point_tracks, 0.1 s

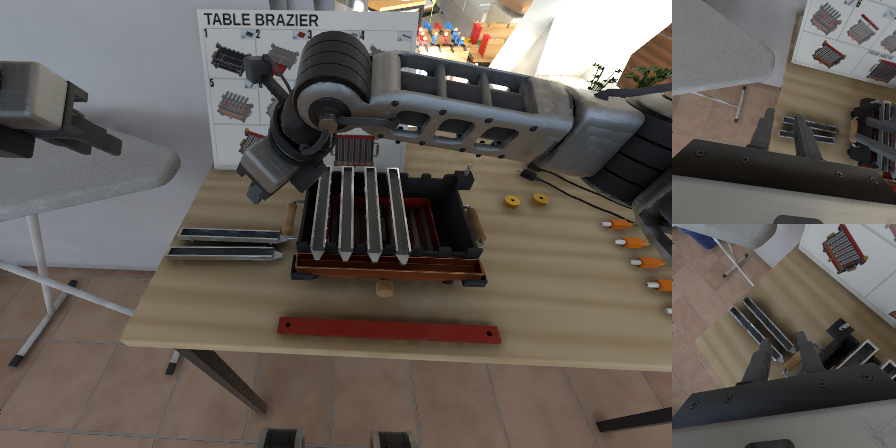R -101 -55 416, -47 30 83, 56 -62 55, 36. L -292 -97 348, 2 11 99, 100 4 -3, 28. Base. Head 1 49. Camera 408, 0 -66 -75
0: (295.2, 140.7, 0.316)
1: (251.7, 196.1, 0.401)
2: (278.3, 175.0, 0.431)
10: (-35.2, 85.2, 0.229)
11: (113.2, 143.6, 0.347)
12: (75.0, 142.4, 0.349)
base: (0.000, 0.000, 0.000)
head: (0.022, 0.853)

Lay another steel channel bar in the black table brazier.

0: (276.6, 144.2, 0.333)
1: (235.3, 202.2, 0.409)
2: (257.8, 179.1, 0.443)
10: (-35.3, 85.1, 0.229)
11: (113.2, 143.5, 0.347)
12: (75.0, 142.4, 0.349)
head: (0.020, 0.852)
